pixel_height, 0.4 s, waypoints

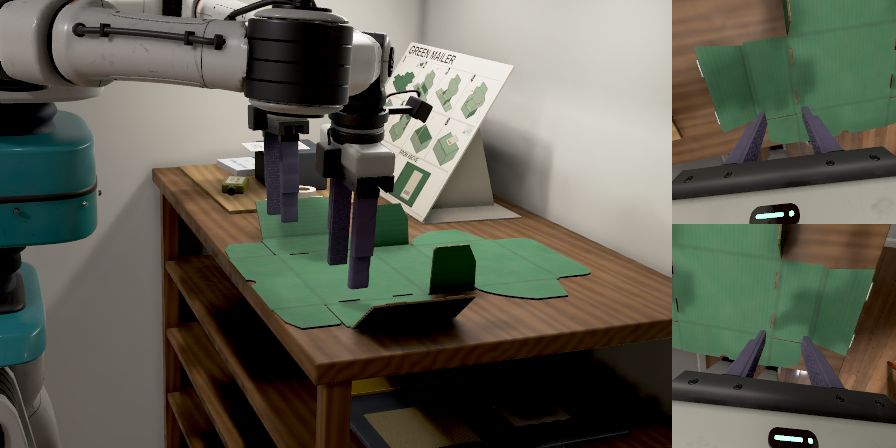R 27 368 1101, -2 99 10, 35 10 -93, 61. L -68 368 1355, 5 99 -9, 35 -10 -93, 60. Base. Camera 430, 1 27 96, 100 -3 0

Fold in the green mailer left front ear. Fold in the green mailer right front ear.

R317274059496500500500 L250211058503500502500 B500500500
